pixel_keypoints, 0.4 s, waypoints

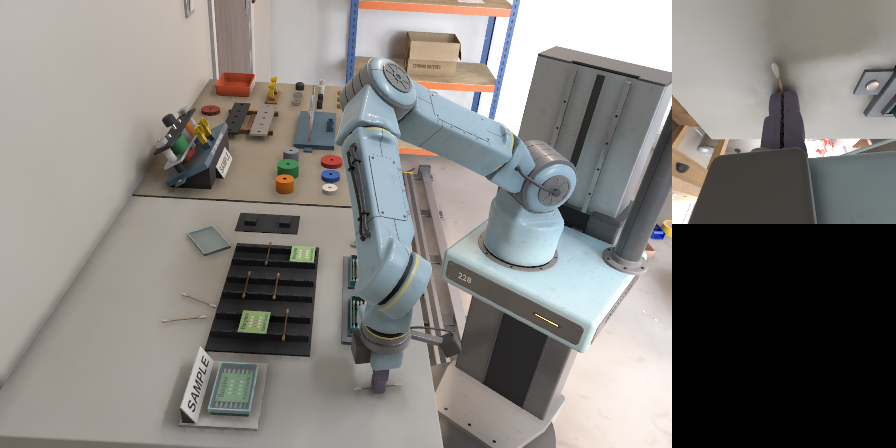R 62 230 799, -5 84 54, -18 -54 82, 1. Camera 639, 5 -84 -54

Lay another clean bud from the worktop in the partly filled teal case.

R550589511544689515538678507
